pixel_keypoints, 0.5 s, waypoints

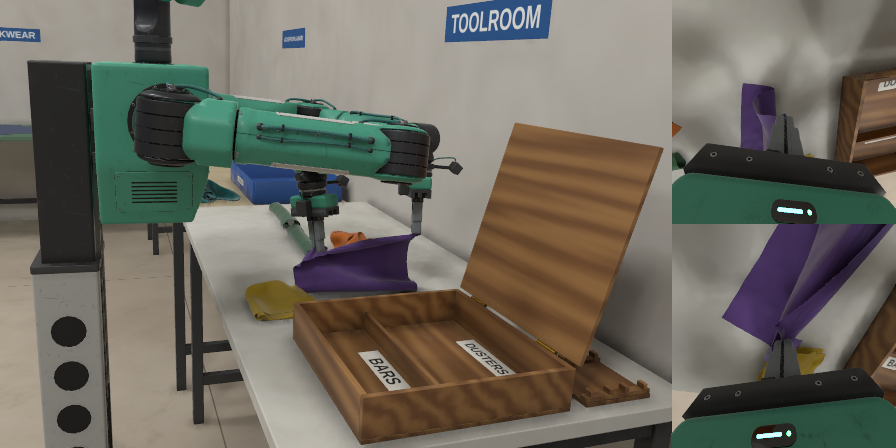R -41 52 1499, 9 99 14, 75 2 -66, 2. L 188 10 1508, -3 99 10, 1 10 -99, 2. Base. Camera 1378, 4 -97 -24

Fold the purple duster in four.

R482462459479539465484541468 L588440430584517456583514451 B500500500
